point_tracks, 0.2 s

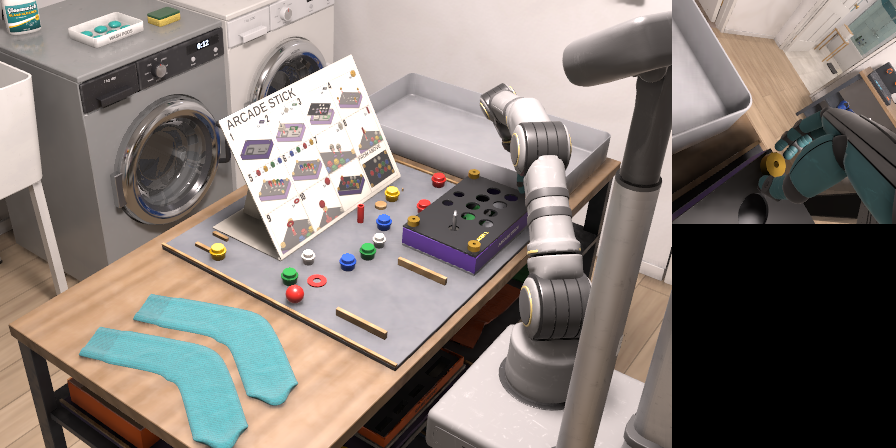R 415 -68 1813, -8 81 58, 93 27 -24, 32, tips 13 17 104, 17 62 106, 3 61 105. Base. Camera 1023, 1 -83 -55
0: (544.3, 141.4, 1.744)
1: (519.7, 187.5, 1.820)
2: (543.9, 193.8, 1.807)
3: (0.013, 0.017, 0.104)
4: (0.017, 0.062, 0.106)
5: (0.003, 0.061, 0.105)
base: (0.000, 0.000, 0.000)

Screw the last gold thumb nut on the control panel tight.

0: (540.4, 140.7, 1.746)
1: (519.8, 191.4, 1.811)
2: (543.8, 190.5, 1.816)
